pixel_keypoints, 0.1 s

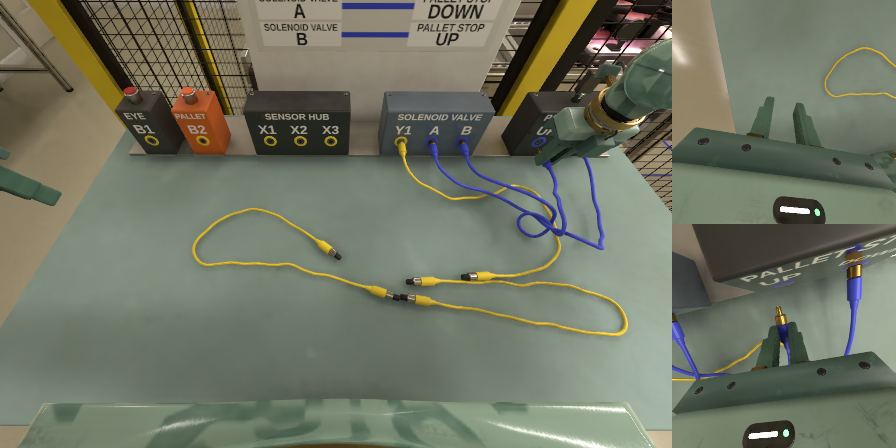R 422 -131 554, -1 30 95, 100 1 1, 13. L -386 -41 355, 7 32 94, 96 22 -15, 28. Base. Head 0 57. Camera 454, 0 -54 -84

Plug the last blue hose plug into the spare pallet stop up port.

R761343507702401506712401506 L098363499 B500500500 E500500
